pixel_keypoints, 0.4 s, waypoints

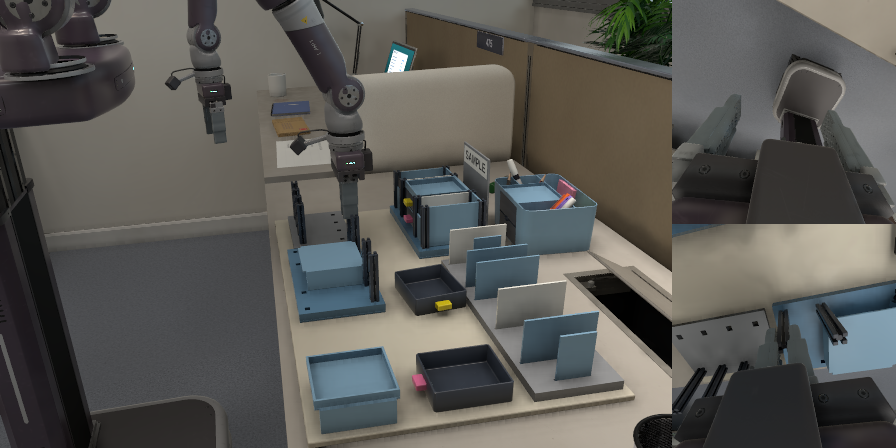R 26 -27 1184, 6 92 39, 14 37 -92, 13. L -289 -218 1493, 5 92 38, 36 34 -87, 94. Base. Camera 534, -5 -92 -39

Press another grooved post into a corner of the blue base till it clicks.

R509385499512473494514478504 L374288500384371500376356500 B500500500
